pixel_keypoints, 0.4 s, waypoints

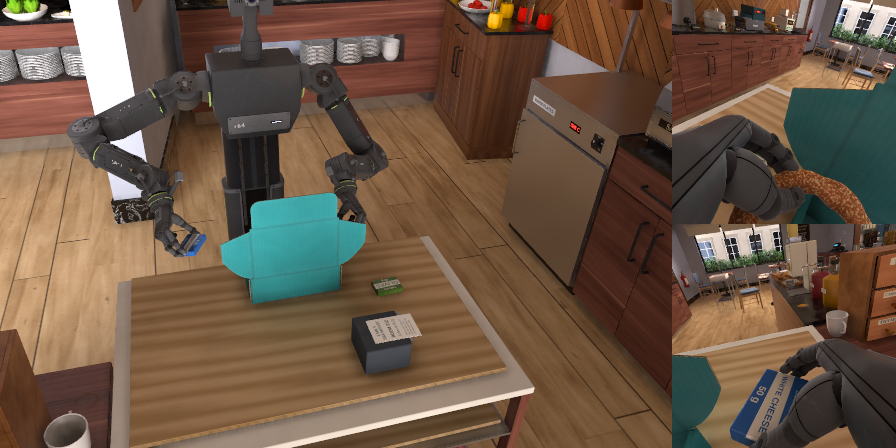R -370 48 1489, 71 67 23, -25 54 -80, 71, tips 13 -4 105, 20 80 106, 5 80 105, -8 36 47, -18 35 42. L 23 23 1599, -41 89 -20, -88 -33 34, 15, tips 12 -24 104, 20 -49 105, 6 -54 105, -8 -35 47, -18 -35 43. Base. Camera 1073, 2 -83 -56

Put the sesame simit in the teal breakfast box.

R317479500360514496346539504t500516502i500490501m500491499r500500500l500500500 L490469475465524474471528476t503483494i499506498m499509497r499499499l500500500 B500500500
